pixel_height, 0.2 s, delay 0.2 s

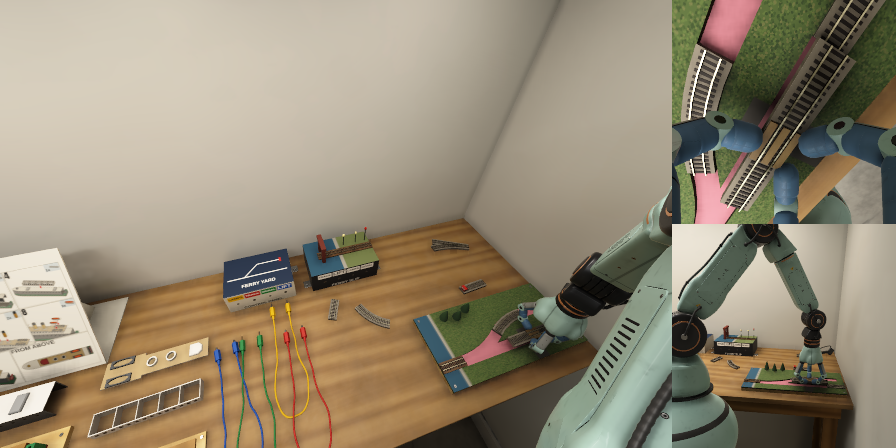R 499 648 282, 1 100 0, 30 0 -96, 26, tips 0 -25 133, 16 11 132, -16 11 132. Base. Camera 682, 0 68 73, 100 0 0

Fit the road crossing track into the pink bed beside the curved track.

R531338024498501498485t500506497i500496499m501496499 B500500500
